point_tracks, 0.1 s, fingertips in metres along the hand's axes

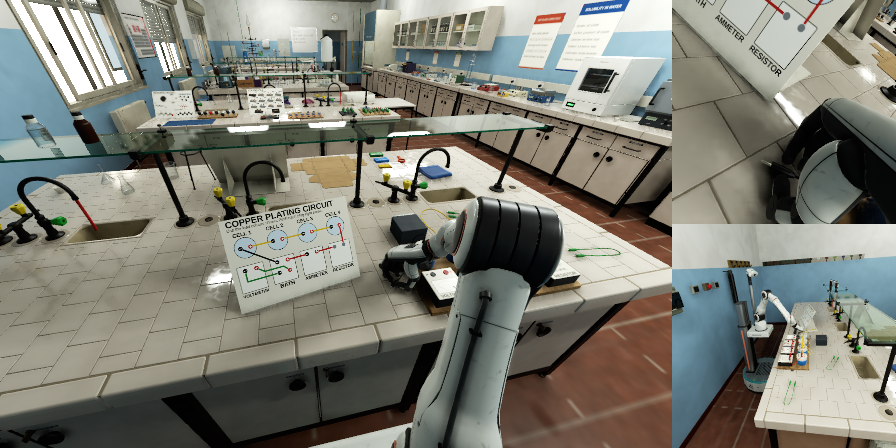R 213 217 896, -7 88 48, -67 -39 63, 6, tips 24 46 155, 25 87 157, 9 61 106, -14 57 94, -30 55 85. Base. Camera 1599, 0 -81 -59
0: (400.8, 256.2, 0.839)
1: (397.3, 285.3, 0.888)
2: (391.2, 281.3, 0.905)
3 thumb: (0.024, 0.046, 0.155)
4 index: (0.025, 0.087, 0.157)
5 middle: (0.009, 0.061, 0.106)
6 ring: (-0.014, 0.057, 0.094)
7 little: (-0.030, 0.055, 0.085)
base: (0.000, 0.000, 0.000)

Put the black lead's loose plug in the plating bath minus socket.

0: (400.8, 256.2, 0.839)
1: (396.5, 284.9, 0.890)
2: (392.0, 281.8, 0.903)
3 thumb: (0.024, 0.051, 0.155)
4 index: (0.025, 0.082, 0.157)
7 little: (-0.030, 0.056, 0.085)
